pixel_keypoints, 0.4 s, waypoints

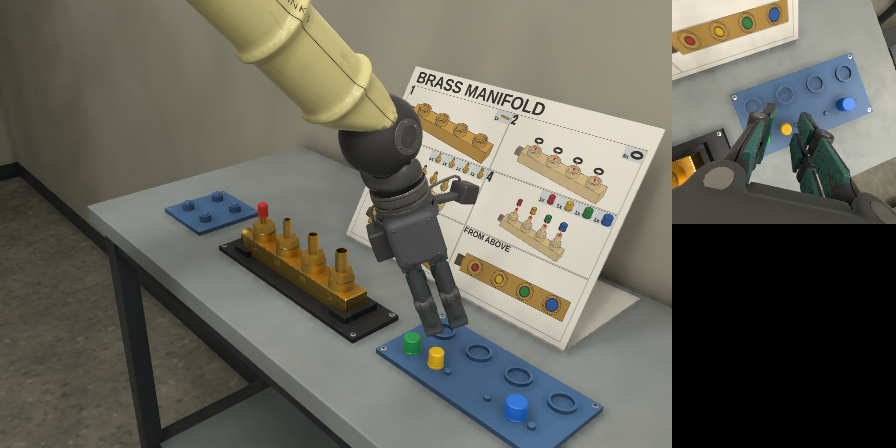R 123 99 813, 34 83 45, 6 46 -89, 29. Camera 537, 0 -89 -45

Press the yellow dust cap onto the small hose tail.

R580521500606627498613663497
